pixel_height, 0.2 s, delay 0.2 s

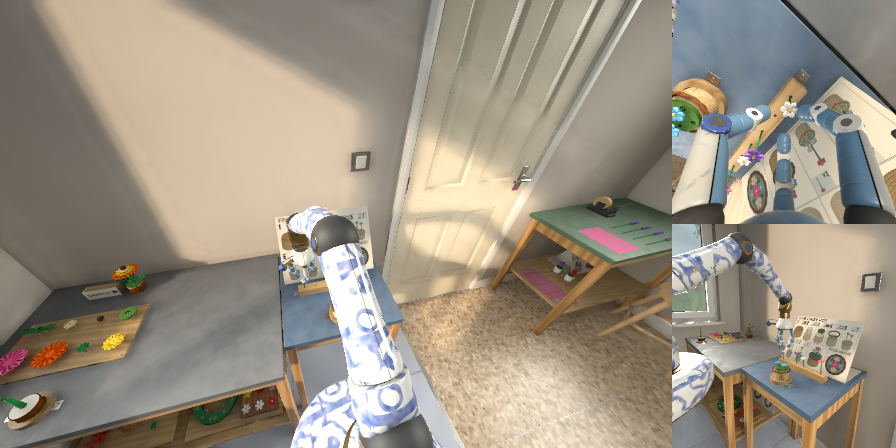R -126 693 602, 1 100 -1, -35 1 94, 36, tips 0 -26 147, 22 13 147, -23 13 147. Base. Camera 810, 0 59 81, 100 0 0

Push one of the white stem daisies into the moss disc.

R302275107501501501499i500500500m500500500 B500500500
